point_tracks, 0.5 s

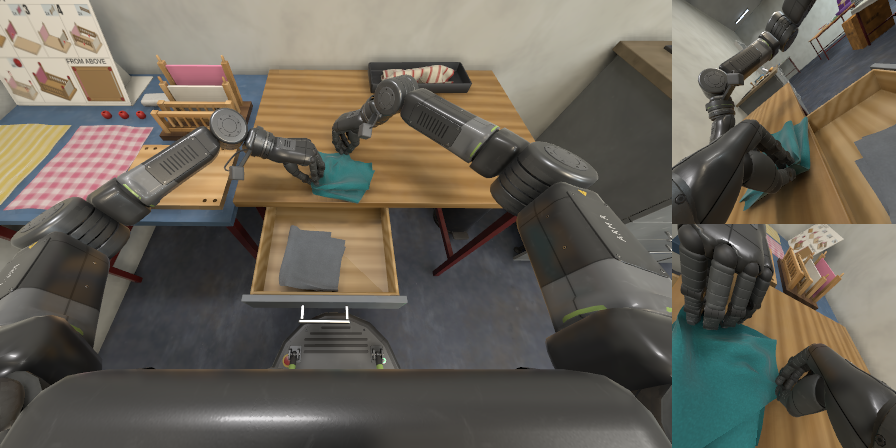R 28 -216 662, 0 46 89, -87 -45 23, 0, tips 16 43 122, 21 56 124, 4 56 124, -13 54 122, -27 56 109. L -55 -116 585, 35 44 83, -94 20 29, 0, tips 14 -34 125, 22 -48 125, 4 -50 126, -13 -47 121, -28 -48 109. Base. Head 0 54. Camera 1288, 0 -49 -87
0: (346.4, 113.8, 0.555)
1: (347.4, 151.3, 0.659)
2: (341.5, 148.8, 0.664)
3: (0.016, 0.043, 0.122)
4: (0.021, 0.056, 0.124)
5: (0.004, 0.056, 0.124)
6: (-0.013, 0.054, 0.122)
7: (-0.027, 0.056, 0.109)
10: (290.3, 145.6, 0.486)
11: (310.6, 179.7, 0.588)
12: (317.6, 177.7, 0.582)
13: (0.014, -0.034, 0.125)
14: (0.022, -0.048, 0.125)
15: (0.004, -0.050, 0.126)
16: (-0.013, -0.047, 0.121)
17: (-0.028, -0.048, 0.109)
base: (0.000, 0.000, 0.000)
head: (0.000, 0.949)

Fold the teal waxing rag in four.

0: (346.7, 111.0, 0.547)
1: (347.7, 149.5, 0.651)
2: (341.7, 146.9, 0.656)
3: (0.016, 0.051, 0.120)
4: (0.021, 0.050, 0.123)
5: (0.004, 0.053, 0.123)
6: (-0.013, 0.053, 0.122)
7: (-0.027, 0.055, 0.109)
10: (290.4, 145.6, 0.486)
11: (310.7, 179.7, 0.588)
12: (317.6, 177.7, 0.582)
13: (0.016, -0.053, 0.119)
14: (0.020, -0.040, 0.122)
15: (0.004, -0.045, 0.124)
16: (-0.012, -0.047, 0.121)
17: (-0.028, -0.049, 0.109)
